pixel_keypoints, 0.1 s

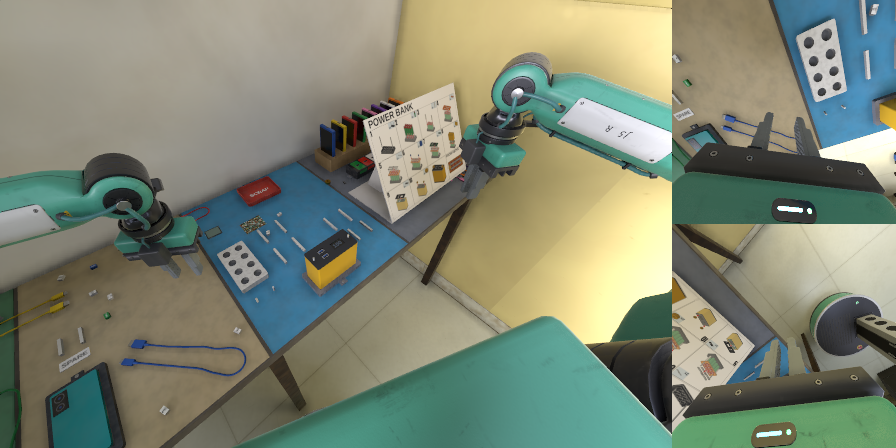R 284 -72 544, 0 69 73, 20 71 -67, 11. L -295 90 505, 1 68 73, 99 -12 10, 32. Base. Camera 559, 0 -69 -73

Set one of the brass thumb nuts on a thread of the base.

R657369500628441500636455500 L289517486338572492313581483 B500500500
